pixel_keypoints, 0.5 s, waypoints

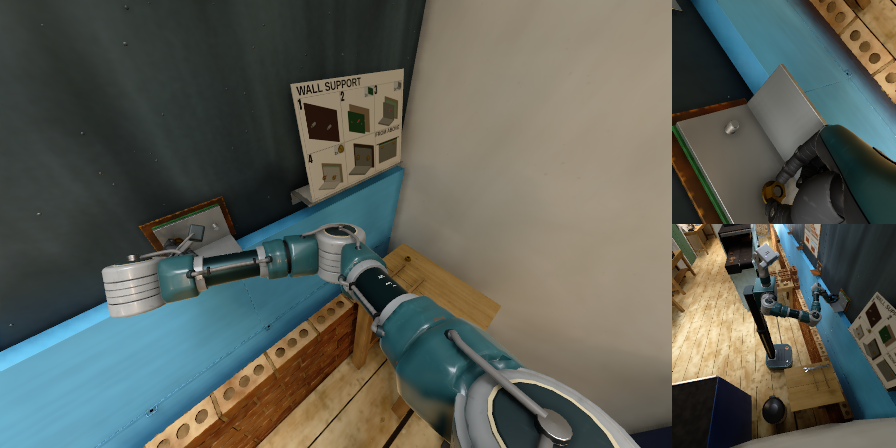R -369 53 540, -66 -42 62, 38 53 76, 9, tips 15 29 125, 16 61 126, 6 44 74, -10 40 66, -21 39 59. Base. Head -32 40. Camera 1542, 0 -76 -65

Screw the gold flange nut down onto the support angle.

R357574500343527511344537488t503528490i505476489m501500495r500500495l501500497 B500500500 E504500
